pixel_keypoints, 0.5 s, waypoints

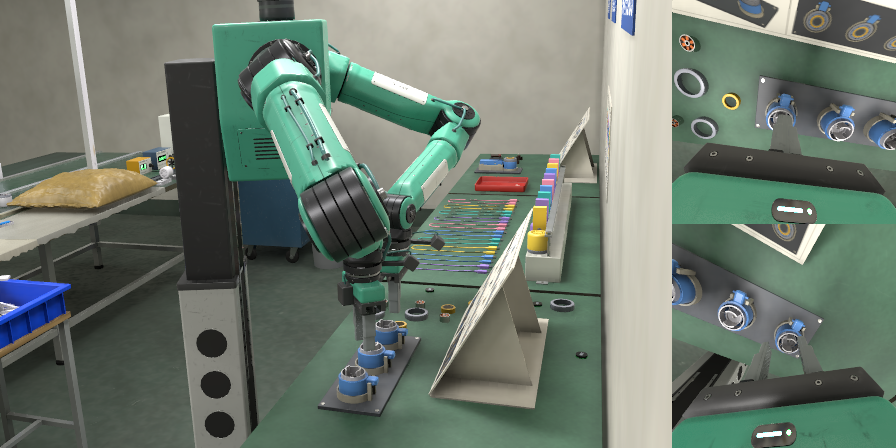R 53 214 1375, 4 96 27, 29 25 -92, 39. L 125 175 1569, 3 96 26, -31 26 -91, 0. Base. Camera 684, -5 -96 -26

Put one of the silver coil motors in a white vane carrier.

R526579500 L559538514556625502563611524 B500500500
